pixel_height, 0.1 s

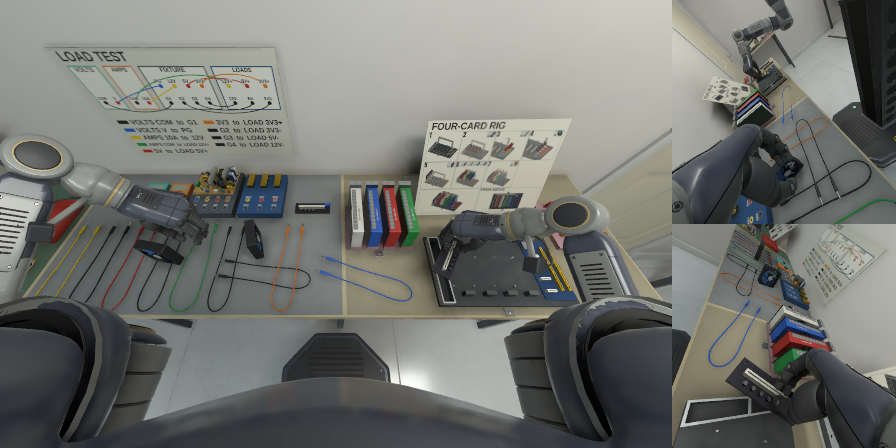R 301 519 260, 0 100 0, -86 0 52, 3, tips 15 37 124, 24 55 125, 7 55 125, -10 42 56, -22 42 51. L -328 439 245, 1 100 0, -100 1 0, 23, tips 15 -28 124, 24 -65 125, 6 -66 125, -10 -40 66, -21 -39 60. Base. Head 0 57. Camera 647, 0 84 54, 100 0 0

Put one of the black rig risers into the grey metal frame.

R469252112500481500498t501518494i498492497m499491496r500500500l501499500 L188237209500500500499t500501500i500500500m500501500r500500500l501500499 B500500500 E499500
